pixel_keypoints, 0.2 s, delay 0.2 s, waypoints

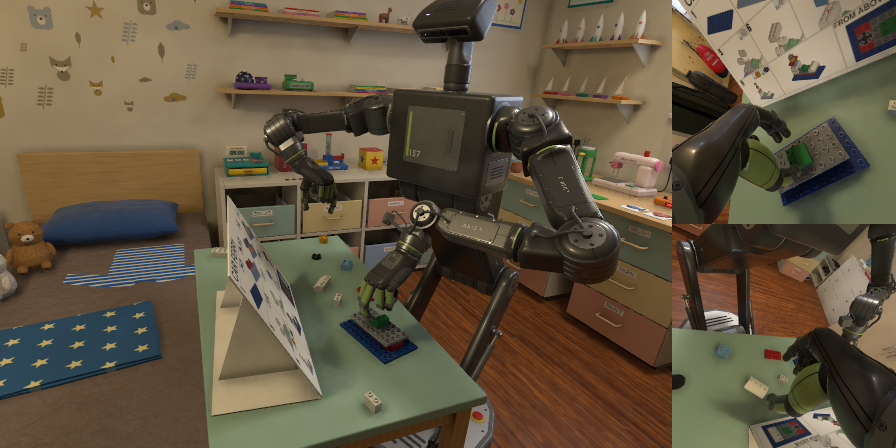R -47 -45 1077, -4 94 35, 97 12 -22, 34, tips 15 13 125, 15 81 126, 6 44 75, -10 40 66, -21 39 60. L 95 186 875, -3 94 35, 82 -18 55, 41, tips 15 -19 124, 23 -75 125, 6 -75 125, -10 -41 64, -22 -40 58. Base. Camera 553, 4 -94 -35

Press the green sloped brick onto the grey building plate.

R483408501473473499490476501t500500500i500501500m500500500r500500499l501500499 L539555487544624486525635490t500500500m500500500r500500501l501500501 B500500500
